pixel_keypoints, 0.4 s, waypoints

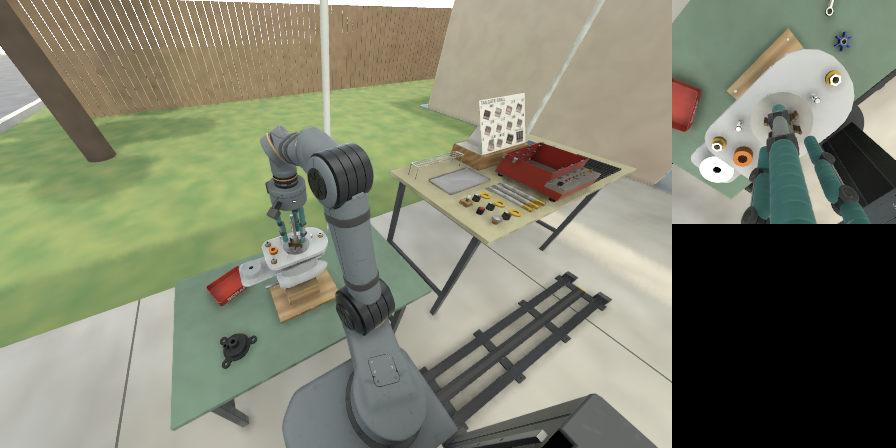R -134 35 732, -1 74 67, 89 -30 34, 50. Base. Camera 863, 0 -74 -67

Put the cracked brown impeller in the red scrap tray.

R454476512452525503465510518 B500500500
